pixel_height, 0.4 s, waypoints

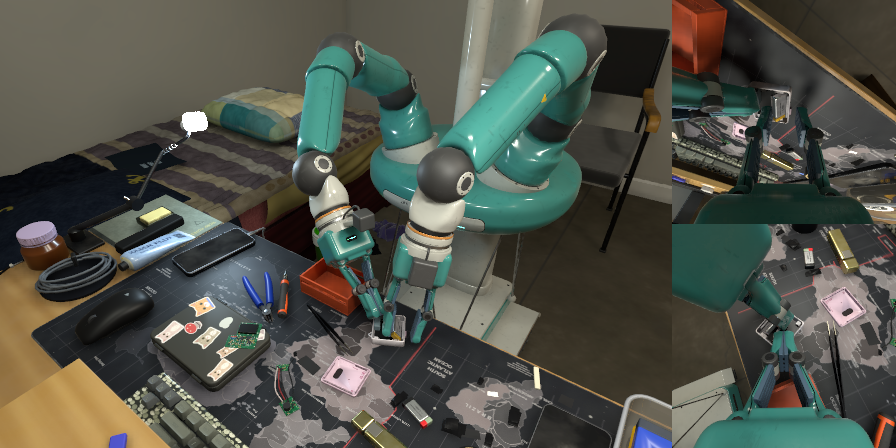R 47 473 498, 38 68 -62, -85 0 -52, 0. L 86 479 464, -21 96 -20, 97 17 -16, 30. Camera 503, -1 54 84, 100 2 0

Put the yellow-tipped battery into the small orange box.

R373315015501500502500 L406326027500500499498
